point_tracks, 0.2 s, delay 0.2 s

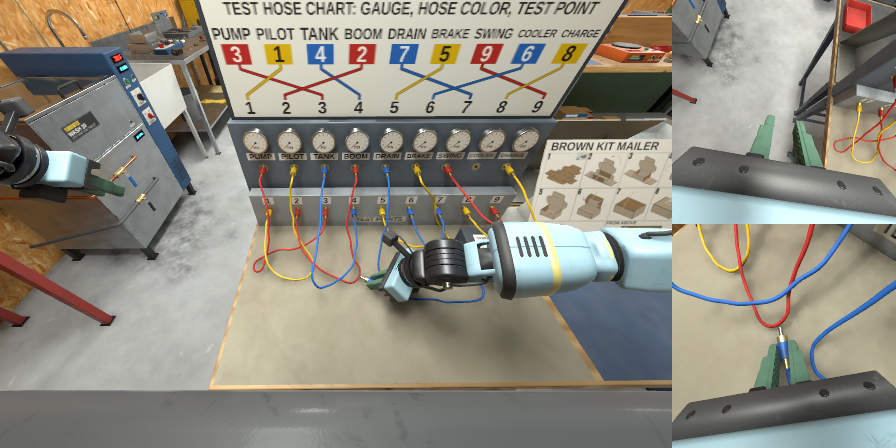R 95 143 598, -49 35 80, 51 -63 59, 13. L -439 -65 460, -1 15 99, 100 1 0, 27. Base. Head 0 47. Camera 551, 0 -68 -73
0: (408.4, 271.4, 0.502)
1: (370.2, 285.9, 0.588)
2: (375.7, 275.6, 0.607)
10: (26.9, 164.7, 0.342)
11: (118.2, 189.1, 0.461)
12: (93.7, 188.9, 0.460)
base: (0.000, 0.000, 0.000)
head: (0.001, 0.819)

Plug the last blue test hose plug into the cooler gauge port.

0: (429.0, 260.0, 0.436)
1: (384.0, 275.3, 0.527)
2: (387.7, 268.7, 0.539)
10: (26.6, 164.5, 0.341)
11: (118.0, 189.0, 0.460)
12: (93.5, 188.7, 0.460)
head: (0.000, 0.818)
